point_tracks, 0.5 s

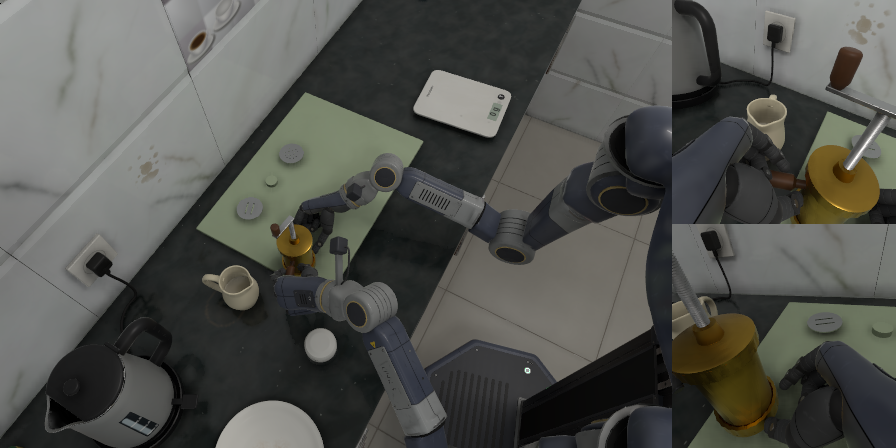R -63 43 1074, -29 91 31, -90 -37 23, 18, tips 15 26 125, 15 76 128, 7 43 67, -10 41 60, -22 41 53. L -88 92 971, -15 -25 96, 97 -22 9, 12, tips 16 -28 124, 15 -66 125, 6 -44 75, -10 -40 66, -21 -39 60. Base. Camera 1881, -3 -49 -87
0: (321.5, 192.1, 1.037)
1: (314.0, 245.8, 1.070)
2: (298.6, 239.2, 1.079)
3: (0.015, 0.026, 0.125)
4: (0.015, 0.076, 0.128)
5: (0.007, 0.043, 0.067)
6: (-0.010, 0.041, 0.060)
7: (-0.022, 0.041, 0.053)
10: (295.0, 292.7, 0.856)
11: (298.8, 267.5, 0.972)
12: (283.1, 271.1, 0.969)
13: (0.016, -0.028, 0.124)
14: (0.015, -0.066, 0.125)
15: (0.006, -0.044, 0.075)
16: (-0.010, -0.040, 0.066)
17: (-0.021, -0.039, 0.060)
base: (0.000, 0.000, 0.000)

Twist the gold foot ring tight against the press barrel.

0: (316.8, 193.7, 1.035)
1: (323.3, 251.7, 1.062)
2: (285.9, 238.8, 1.080)
3: (0.015, -0.011, 0.124)
4: (0.015, 0.102, 0.125)
5: (0.007, 0.043, 0.074)
6: (-0.010, 0.040, 0.066)
7: (-0.021, 0.039, 0.059)
10: (295.3, 292.6, 0.858)
11: (299.4, 267.3, 0.974)
12: (283.5, 270.9, 0.971)
15: (0.006, -0.044, 0.074)
